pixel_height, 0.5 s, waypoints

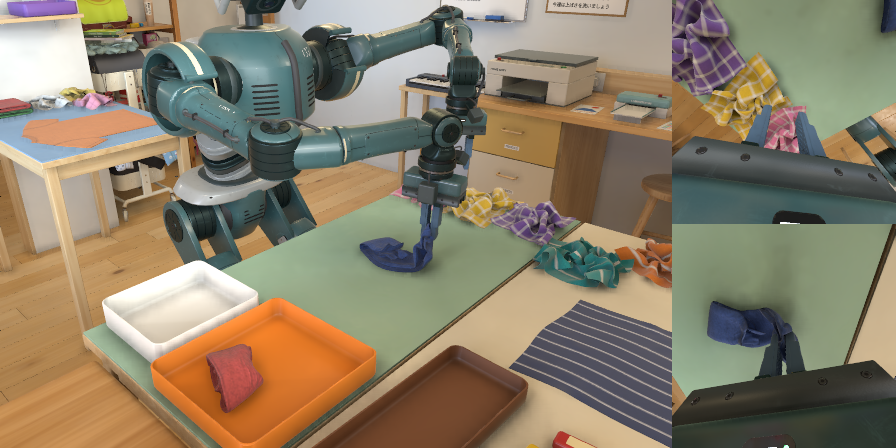R 177 484 992, -3 100 2, 87 4 -49, 7. L 272 429 1239, 0 100 0, -100 0 7, 35. Base. Camera 565, 0 42 91, 100 1 0

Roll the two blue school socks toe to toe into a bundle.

R413225088494519494499 B500500500
